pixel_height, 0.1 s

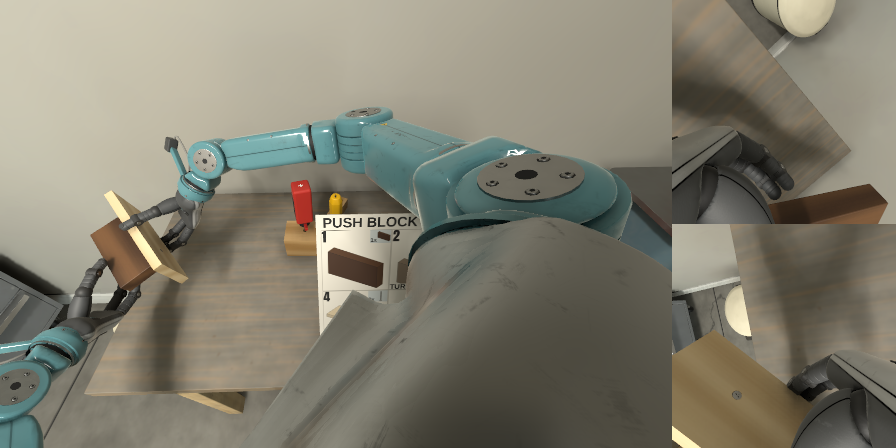R -385 428 336, -80 17 -58, 4 97 22, 84, tips 15 -1 126, 21 98 126, 4 98 126. L -425 450 266, -3 -23 97, -4 -97 -23, 46, tips 16 -18 124, 21 -77 125, 4 -80 125. Base. Head -55 49. Camera 626, 0 76 65, 100 0 0

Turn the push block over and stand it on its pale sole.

R145234199500500500485t502544497i498468500m501482500 L117261181500500500493t500498500i500502500m500502500 B500500500
